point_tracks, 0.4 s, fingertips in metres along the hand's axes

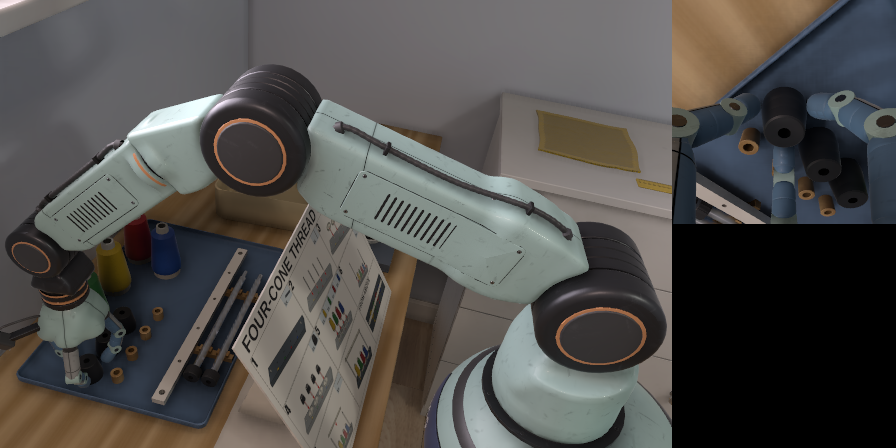R -384 215 832, -10 78 62, -16 -62 77, 40, tips 0 -28 147, 24 14 147, -24 14 147. Base. Camera 751, 10 -78 -61
0: (70.2, 309.3, 0.758)
1: (82.4, 378.8, 0.808)
2: (90.1, 346.8, 0.855)
3 thumb: (0.000, -0.028, 0.147)
4 index: (0.024, 0.014, 0.147)
5 middle: (-0.024, 0.014, 0.147)
base: (0.000, 0.000, 0.000)

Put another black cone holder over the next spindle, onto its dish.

0: (70.4, 309.4, 0.758)
1: (83.3, 375.6, 0.813)
2: (89.6, 349.9, 0.850)
3 thumb: (0.000, -0.022, 0.147)
4 index: (0.019, 0.011, 0.147)
5 middle: (-0.020, 0.011, 0.147)
